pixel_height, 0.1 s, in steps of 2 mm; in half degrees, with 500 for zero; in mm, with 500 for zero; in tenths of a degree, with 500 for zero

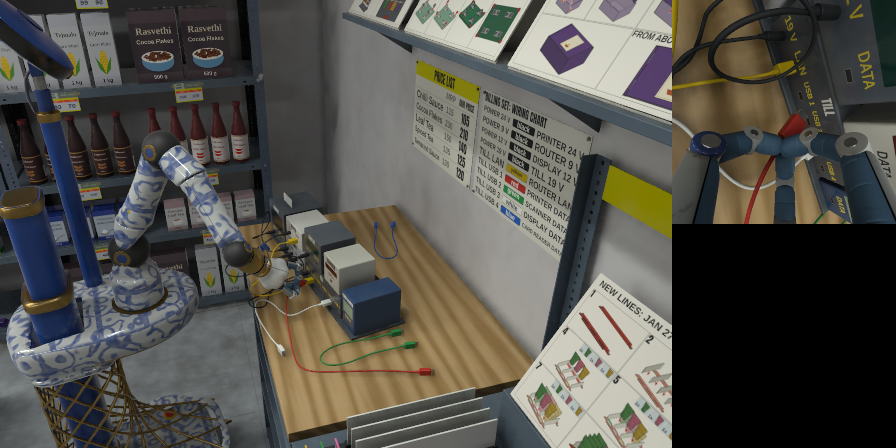R -128 867 1277, 53 72 45, 84 -35 -42, 0, tips 0 -10 134, 5 2 132, -7 5 134. Base. Camera 1790, -1 46 89, 100 2 0

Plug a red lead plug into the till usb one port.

R295284457500517500499t500510492i489494491m514491488 B500500500
